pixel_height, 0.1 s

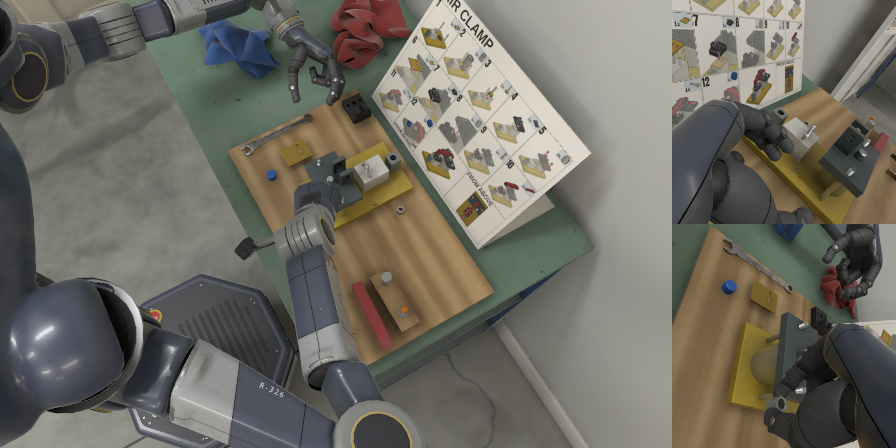R -46 913 371, 21 98 3, -17 1 99, 2, tips 15 35 124, 16 58 125, 6 45 63, -10 42 57, -22 42 52. L -62 910 632, -8 46 -88, -100 0 9, 51, tips 15 -14 124, 23 -79 125, 7 -80 126, -10 -40 65, -21 -39 59. Base. Camera 1049, -2 93 37, 100 2 0

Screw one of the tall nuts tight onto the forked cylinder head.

R318195149500478500498t501510497i502490497m500499501r500501499l501500500 L312096139500500500499t500500500r500500500l500500500 B500500500
